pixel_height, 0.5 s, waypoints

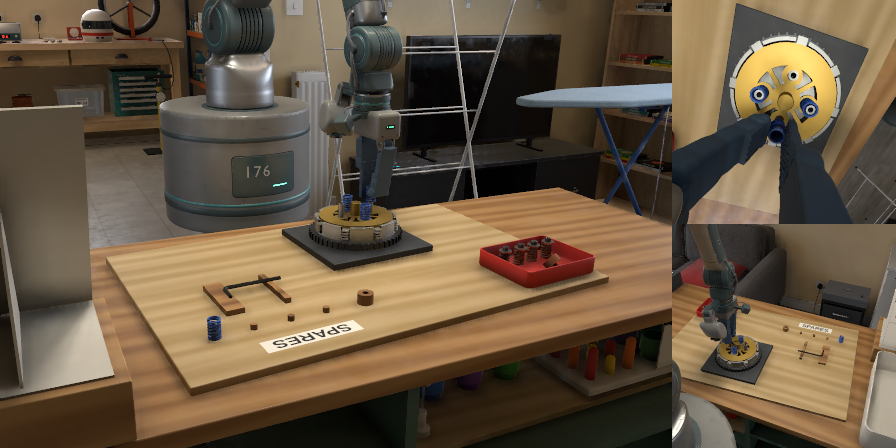R 65 325 1164, 1 100 -1, -49 1 87, 17. Base. Camera 431, 0 32 95, 100 -1 0

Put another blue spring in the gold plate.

R368198090500500500483 B500500500
